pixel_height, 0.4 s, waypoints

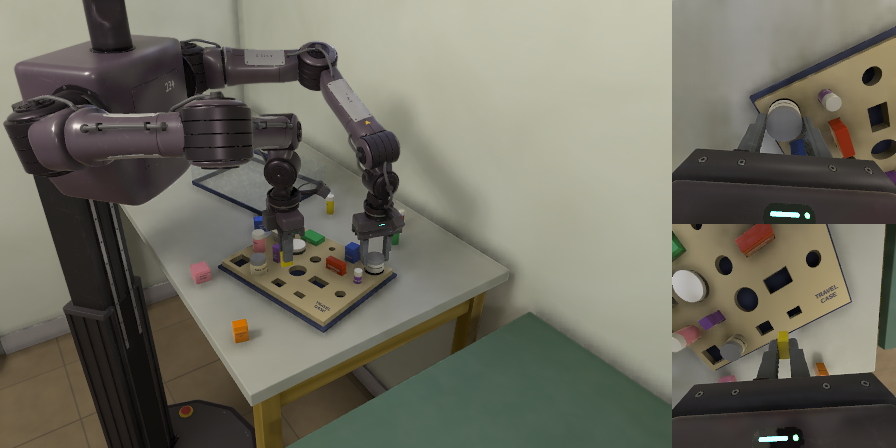R -100 640 945, 0 100 0, 43 0 -90, 13. L 107 710 1037, 0 100 0, -94 0 -33, 45. Base. Camera 771, 1 51 86, 100 -2 0

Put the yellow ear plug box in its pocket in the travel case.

R285253130500502500497 L374257058500501500498 B500500500
